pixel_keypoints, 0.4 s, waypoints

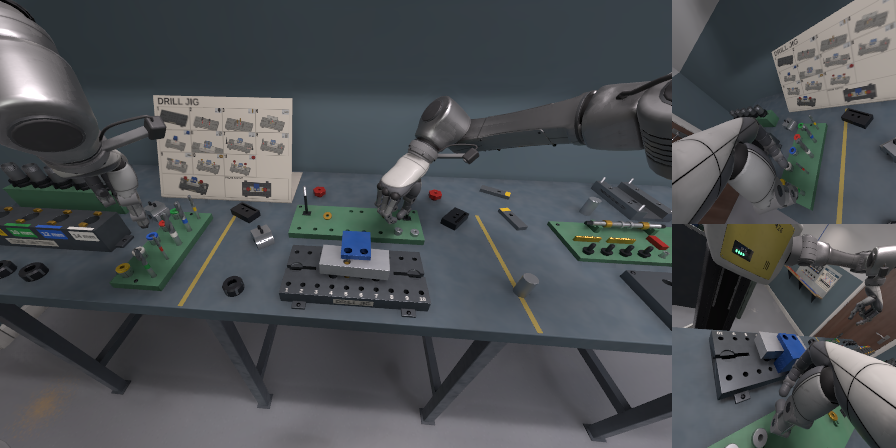R 138 -10 601, -3 78 63, -81 35 -47, 0, tips 17 37 122, 20 58 124, 7 47 80, -11 43 71. L -342 -19 446, 0 76 65, 64 50 -59, 15, tips 15 -28 134, 16 -73 135, 7 -47 80, -11 -43 71. Base. Head 5 40. Camera 466, 0 -76 -65

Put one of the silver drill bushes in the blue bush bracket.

R570426519562490520555495514t500499500i499508500m500500500r500500500 L263384498306489502303476495t500500500i500501500m500501500r500500500 B500500500
